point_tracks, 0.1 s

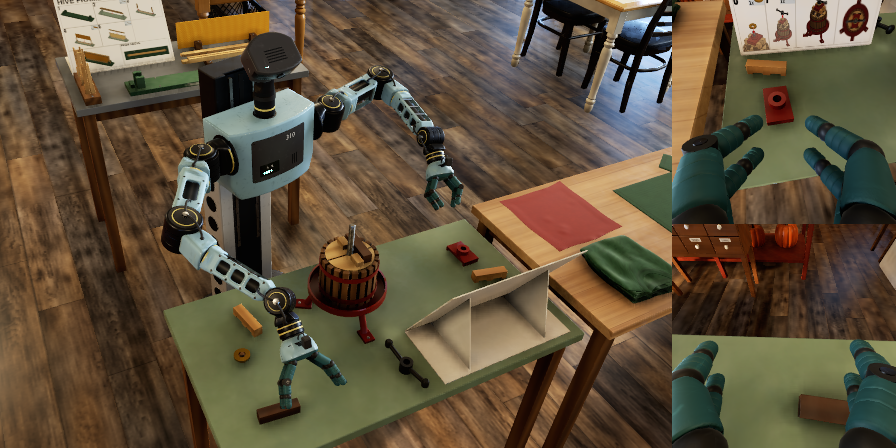R -52 384 1464, 35 93 -14, -87 27 -42, 112, tips 19 -70 129, 19 70 129, -19 70 128, -19 -70 129. L 347 -65 2008, 21 96 -17, -95 16 -28, 39, tips 19 28 131, 19 -28 131, -19 -29 131, -19 29 131. Base. Camera 2046, 5 -78 -62
0: (294.1, 341.2, 1.480)
1: (337.1, 380.5, 1.492)
2: (286.2, 402.3, 1.437)
3: (0.019, -0.070, 0.129)
4: (0.019, 0.070, 0.129)
5: (-0.019, 0.070, 0.128)
6: (-0.019, -0.070, 0.129)
10: (436.8, 165.8, 2.029)
11: (437.2, 203.5, 2.000)
12: (454.3, 200.8, 2.017)
13: (0.019, 0.028, 0.131)
14: (0.019, -0.028, 0.131)
15: (-0.019, -0.029, 0.131)
16: (-0.019, 0.029, 0.131)
base: (0.000, 0.000, 0.000)

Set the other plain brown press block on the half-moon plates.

0: (294.4, 341.2, 1.481)
1: (337.5, 380.4, 1.492)
2: (286.7, 402.3, 1.437)
6: (-0.019, -0.070, 0.128)
10: (437.1, 166.0, 2.029)
11: (437.5, 203.7, 2.001)
12: (454.5, 200.9, 2.017)
13: (0.019, 0.027, 0.131)
base: (0.007, 0.022, -0.089)
